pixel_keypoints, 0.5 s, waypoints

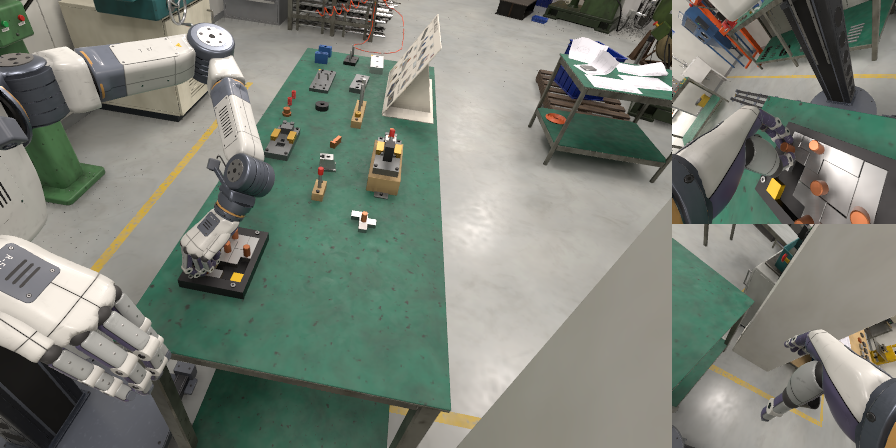R -228 117 378, -9 73 68, 98 18 -6, 96, tips 15 -12 123, 21 106 124, 4 106 125, -13 107 122, -28 104 102. L -270 85 809, -12 72 68, 73 -40 56, 11, tips 15 -33 124, 24 -60 126, 6 -59 124, -10 -40 63, -20 -36 59. Camera 677, 9 -73 -68

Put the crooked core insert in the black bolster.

R215557500 L365481481381539489362554478t500506500i500493500m500492501r500500503l500498500
